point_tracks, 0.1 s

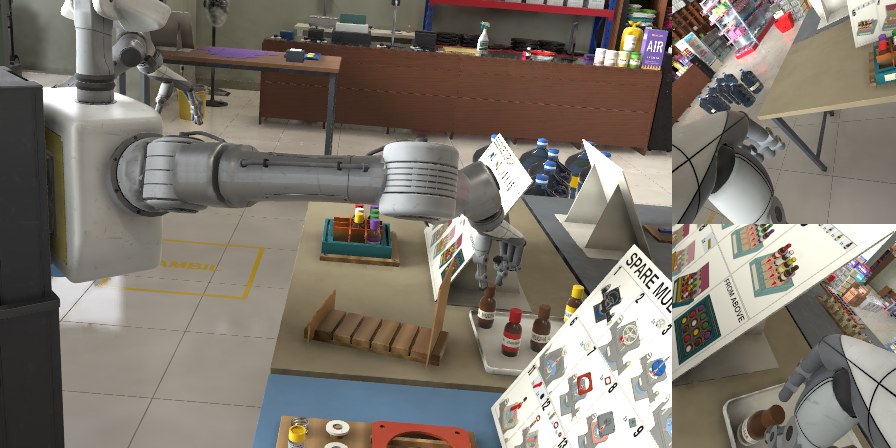R 301 109 1481, -8 94 32, 79 -14 60, 16, tips 15 28 134, 16 74 136, 7 47 80, -11 44 71. L -407 -264 1961, -8 95 32, -79 14 -60, 104, tips 9 10 133, 25 -112 135, 7 -113 135, -11 -113 131. Base. Camera 655, 7 -94 -32
0: (499.7, 220.8, 1.443)
1: (484.5, 281.3, 1.471)
2: (496.9, 277.8, 1.492)
3: (0.015, 0.028, 0.134)
4: (0.016, 0.074, 0.136)
5: (0.007, 0.047, 0.080)
6: (-0.011, 0.044, 0.071)
10: (176.2, 72.6, 1.922)
11: (153.1, 121.3, 1.924)
12: (197.4, 118.5, 1.997)
13: (0.009, 0.010, 0.133)
14: (0.025, -0.112, 0.135)
15: (0.007, -0.113, 0.135)
16: (-0.011, -0.113, 0.131)
base: (0.000, 0.000, 0.000)

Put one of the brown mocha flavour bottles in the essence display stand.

0: (498.2, 230.3, 1.449)
1: (484.7, 290.1, 1.478)
2: (494.7, 287.2, 1.496)
3: (0.016, 0.032, 0.134)
4: (0.017, 0.069, 0.136)
6: (-0.010, 0.043, 0.071)
10: (176.3, 72.7, 1.922)
11: (153.3, 121.4, 1.924)
12: (197.5, 118.6, 1.997)
